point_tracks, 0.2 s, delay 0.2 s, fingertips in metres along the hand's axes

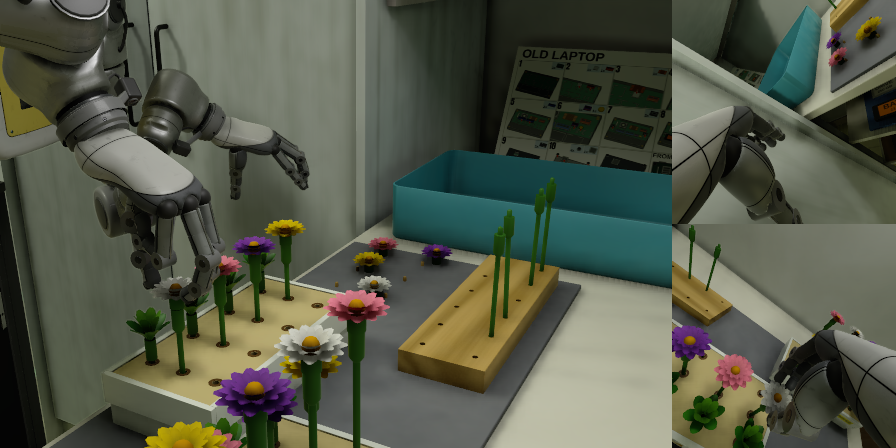R -155 52 716, 1 94 34, 87 16 -47, 35, tips 14 24 134, 26 76 136, 6 75 135, -11 45 62. L -119 -64 1326, 19 75 63, -97 22 3, 104, tips 9 10 133, 25 -112 135, 6 -113 135, -11 -113 131. Base. Camera 459, -1 -94 -34
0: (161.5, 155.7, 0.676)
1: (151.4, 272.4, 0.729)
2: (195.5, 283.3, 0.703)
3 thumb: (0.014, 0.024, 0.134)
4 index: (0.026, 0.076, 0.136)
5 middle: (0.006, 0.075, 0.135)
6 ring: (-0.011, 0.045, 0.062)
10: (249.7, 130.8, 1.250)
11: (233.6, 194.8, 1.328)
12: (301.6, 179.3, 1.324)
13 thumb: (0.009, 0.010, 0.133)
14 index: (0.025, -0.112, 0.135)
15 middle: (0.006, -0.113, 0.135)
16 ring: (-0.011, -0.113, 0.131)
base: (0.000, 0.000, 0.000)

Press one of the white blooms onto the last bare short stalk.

0: (162.5, 168.3, 0.679)
1: (157.9, 284.9, 0.729)
2: (190.1, 293.2, 0.710)
3 thumb: (0.016, 0.048, 0.129)
4 index: (0.024, 0.063, 0.133)
5 middle: (0.006, 0.065, 0.133)
6 ring: (-0.011, 0.046, 0.061)
10: (249.7, 130.8, 1.250)
11: (233.5, 194.8, 1.328)
12: (301.5, 179.3, 1.324)
